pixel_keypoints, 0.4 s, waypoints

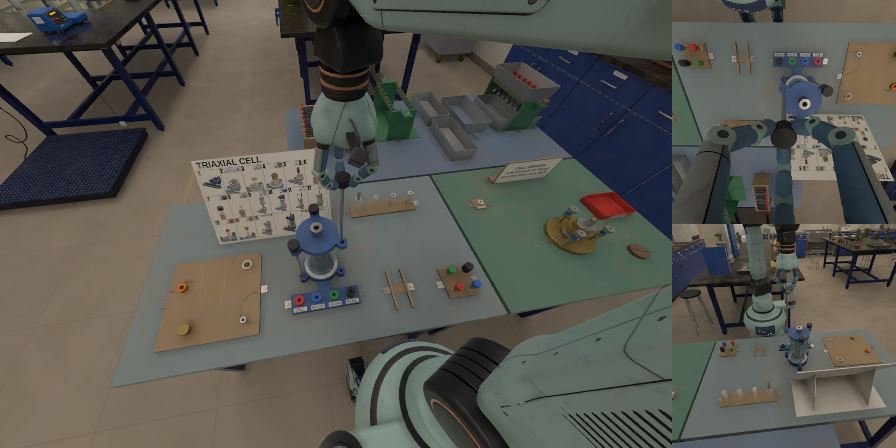R 12 -83 404, 1 57 82, -94 -28 20, 23, tips 0 -19 146, 16 10 146, -18 10 146. Base. Camera 718, 0 -57 -82

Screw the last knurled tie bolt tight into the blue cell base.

R509339516515437514500432507t500512494i487491493m515491492 B500500500
